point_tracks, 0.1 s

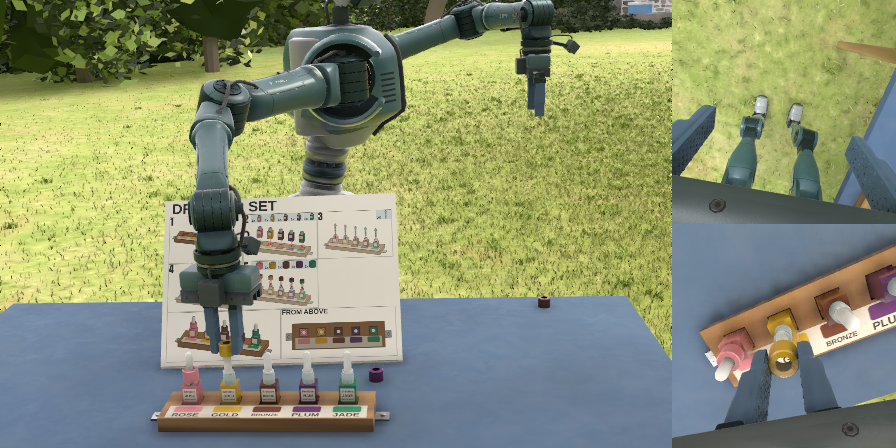R -165 182 1305, 6 96 26, 96 1 -26, 23. L 454 -265 1971, 4 97 25, -8 26 -96, 110. Base. Camera 612, -4 -97 -25
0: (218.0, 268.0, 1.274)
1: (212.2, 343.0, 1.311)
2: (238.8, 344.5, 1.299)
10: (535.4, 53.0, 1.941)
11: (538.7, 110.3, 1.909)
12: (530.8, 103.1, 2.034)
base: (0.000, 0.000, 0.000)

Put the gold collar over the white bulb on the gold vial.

0: (218.4, 271.9, 1.275)
1: (215.4, 346.8, 1.311)
2: (236.2, 348.0, 1.302)
10: (535.5, 52.9, 1.941)
11: (538.8, 110.3, 1.909)
12: (530.9, 103.1, 2.034)
